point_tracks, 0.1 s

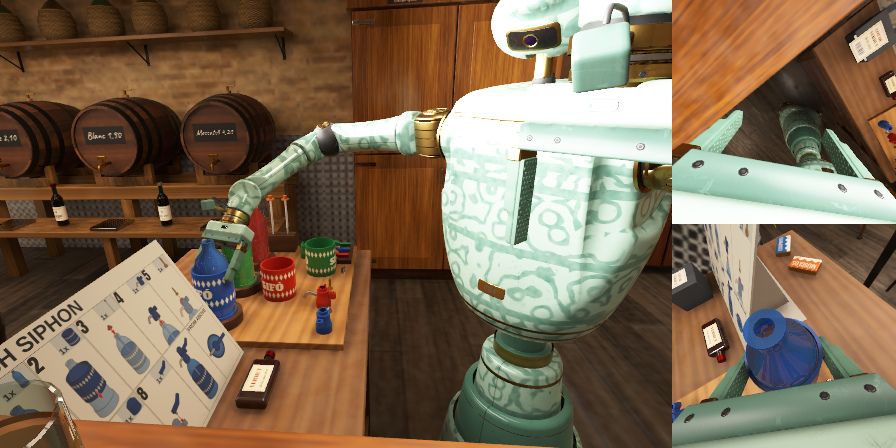R -284 112 890, -28 89 -37, -90 -11 42, 87. L 195 20 296, 3 95 32, -56 -25 79, 110. Base. Camera 531, -4 -94 -33
0: (231.2, 225.5, 0.935)
1: (229.8, 275.7, 0.868)
2: (193.8, 268.1, 0.913)
10: (622.0, 81.6, 0.257)
11: (511.5, 226.8, 0.347)
12: (700.9, 279.8, 0.245)
base: (0.000, 0.000, 0.000)

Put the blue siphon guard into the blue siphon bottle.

0: (231.9, 230.0, 0.938)
1: (228.8, 280.0, 0.874)
2: (196.2, 272.9, 0.914)
10: (622.2, 81.7, 0.257)
11: (511.6, 226.9, 0.347)
12: (701.1, 279.9, 0.244)
